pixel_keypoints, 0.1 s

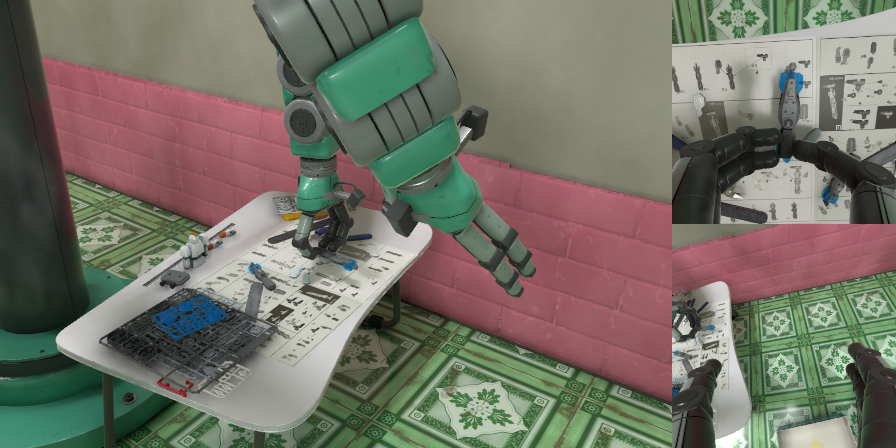R 117 19 636, 35 45 82, 74 40 -54, 126, tips 0 -75 146, 12 74 147, -12 74 147. L -21 50 1072, 4 91 42, -63 35 -69, 10, tips 0 16 129, 12 -11 131, -12 -11 131. Camera 835, 0 -89 -45

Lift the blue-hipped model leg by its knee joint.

R587436500562487496675571505t500510500i500490500m500490500 L480417493478521497485514492t500495498i500504498m500505498
